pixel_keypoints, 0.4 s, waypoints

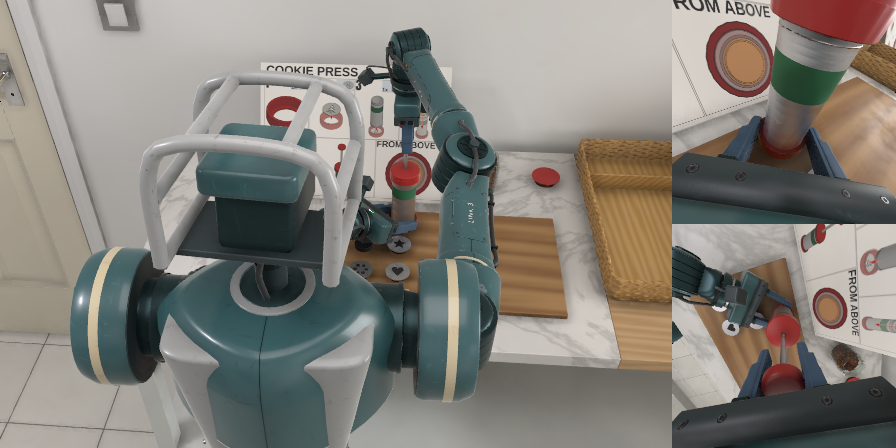R 143 -164 1507, 5 74 67, 14 -67 73, 35. L 139 -14 1638, 70 -8 70, 64 51 -58, 59. Base. Camera 1133, -2 -74 -68

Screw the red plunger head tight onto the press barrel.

R570299499560381508578370492 L525495500574500502552477498 B500500500
